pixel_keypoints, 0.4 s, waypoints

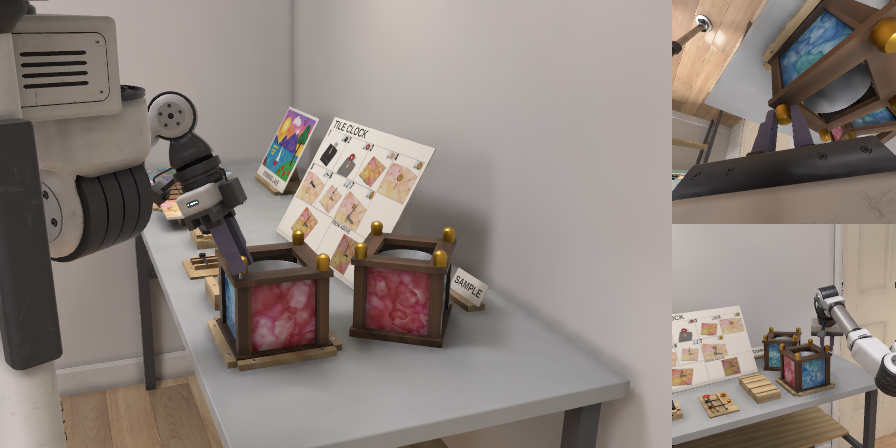R -137 53 1014, 39 90 18, 21 -28 94, 20. Base. Camera 504, 1 -96 -29

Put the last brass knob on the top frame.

R370448502401566511406558493
